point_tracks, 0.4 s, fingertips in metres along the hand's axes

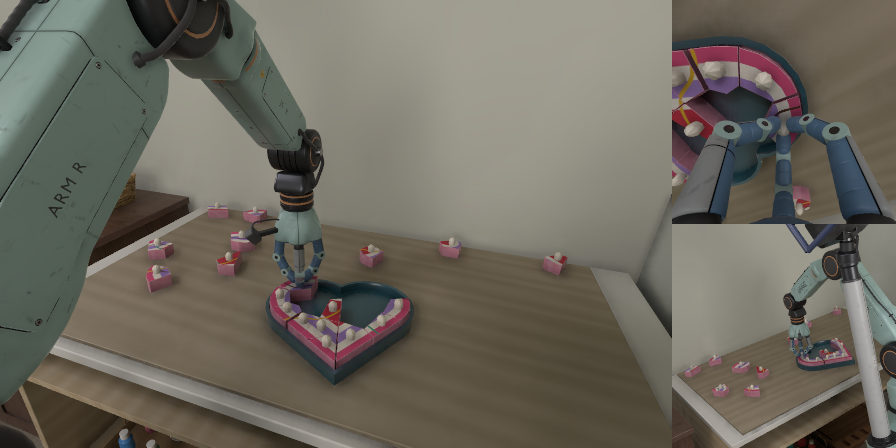R -71 106 745, -1 92 39, -11 -39 91, 8, tips 0 -12 144, 9 6 144, -11 6 143. Base. Camera 452, 2 -92 -40
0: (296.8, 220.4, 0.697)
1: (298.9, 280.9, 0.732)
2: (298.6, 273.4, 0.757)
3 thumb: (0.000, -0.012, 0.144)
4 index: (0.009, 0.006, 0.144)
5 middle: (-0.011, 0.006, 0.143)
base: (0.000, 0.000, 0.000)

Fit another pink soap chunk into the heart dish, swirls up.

0: (296.4, 219.3, 0.697)
1: (298.7, 282.8, 0.722)
2: (298.1, 269.8, 0.767)
3 thumb: (0.000, -0.026, 0.145)
4 index: (0.023, 0.013, 0.145)
5 middle: (-0.022, 0.012, 0.145)
